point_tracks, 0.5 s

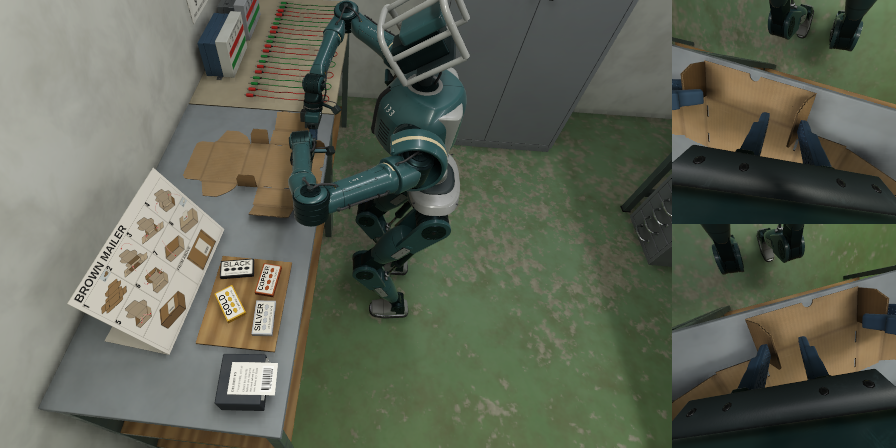R -82 -304 1491, -3 79 61, -10 61 -79, 41. L -98 -175 1401, 2 33 94, -9 94 -32, 41. Base. Camera 1965, 0 -58 -81
0: (312.6, 108.4, 1.417)
1: (313.8, 136.3, 1.515)
2: (311.4, 143.7, 1.467)
10: (303.1, 155.1, 1.287)
11: (305.5, 180.0, 1.391)
12: (307.5, 164.2, 1.411)
base: (0.000, 0.000, 0.000)

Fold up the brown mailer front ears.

0: (313.1, 120.7, 1.449)
1: (313.0, 151.6, 1.527)
2: (310.8, 155.8, 1.472)
10: (304.4, 163.3, 1.331)
11: (307.6, 180.2, 1.447)
12: (309.1, 163.5, 1.453)
